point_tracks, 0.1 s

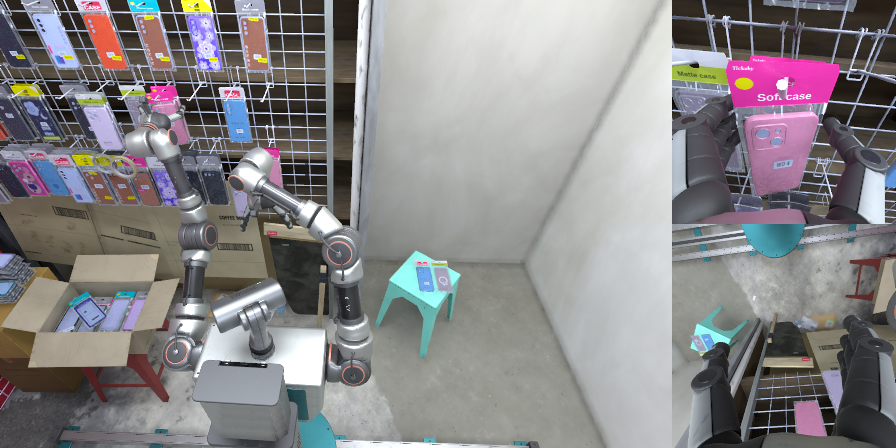R -227 -1 1218, 0 73 68, -100 -4 4, 126, tips 0 -75 145, 23 74 147, 0 74 147, -23 74 147. L -592 -401 1292, -3 -68 73, 100 -1 2, 93, tips 0 56 145, 23 -54 147, 0 -54 147, -23 -54 147. Base. Camera 1995, 0 -73 -68
0: (260.9, 193.9, 1.136)
1: (287.9, 223.7, 1.215)
2: (243.7, 221.8, 1.221)
3: (0.000, -0.075, 0.145)
4: (0.023, 0.074, 0.147)
5: (0.000, 0.074, 0.147)
6: (-0.023, 0.074, 0.147)
10: (153.2, 124.5, 1.204)
11: (181.1, 107.6, 1.293)
12: (148.2, 107.8, 1.291)
13: (0.000, 0.056, 0.145)
14: (0.023, -0.054, 0.147)
15: (0.000, -0.054, 0.147)
16: (-0.023, -0.054, 0.147)
base: (0.000, 0.000, 0.000)

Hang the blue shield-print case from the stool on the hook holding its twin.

0: (260.9, 194.0, 1.136)
1: (287.9, 223.7, 1.215)
2: (243.7, 221.8, 1.221)
10: (153.1, 124.8, 1.205)
11: (181.0, 107.8, 1.294)
12: (148.0, 108.1, 1.292)
14: (0.023, -0.055, 0.146)
15: (0.000, -0.055, 0.146)
